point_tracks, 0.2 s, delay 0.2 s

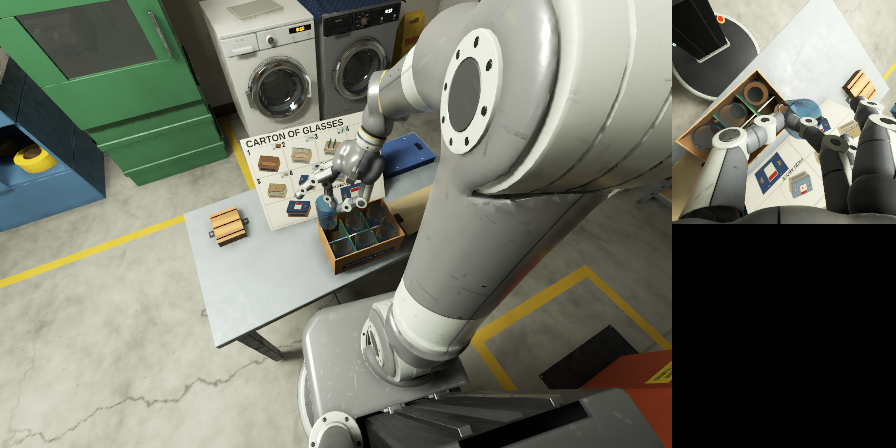R 6 -50 680, -35 68 65, -89 -46 0, 0, tips 0 -10 175, 30 95 176, 0 10 178, -30 95 176. Base. Camera 773, 0 -54 -84
0: (356.4, 164.4, 0.602)
1: (340.8, 204.9, 0.680)
2: (333.8, 201.3, 0.680)
3: (0.000, -0.010, 0.175)
4: (0.030, 0.095, 0.176)
5: (0.000, 0.010, 0.178)
6: (-0.030, 0.095, 0.176)
base: (0.000, 0.000, 0.000)

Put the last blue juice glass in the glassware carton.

0: (361.5, 164.0, 0.608)
1: (345.9, 204.4, 0.686)
2: (339.0, 200.9, 0.686)
3: (0.000, 0.007, 0.166)
5: (0.000, -0.018, 0.163)
